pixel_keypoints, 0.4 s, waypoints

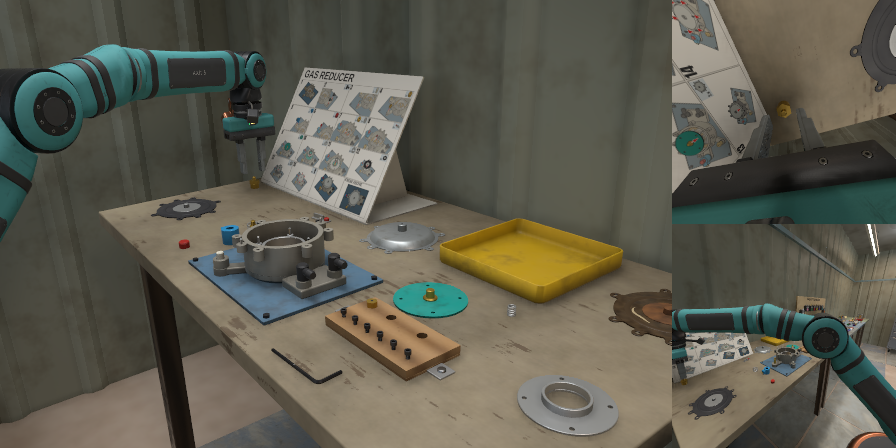R -198 -136 1387, 5 94 33, -87 20 -45, 35. Base. Camera 383, -5 -94 -34

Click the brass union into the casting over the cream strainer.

R413359507428430507407435508 B500500500
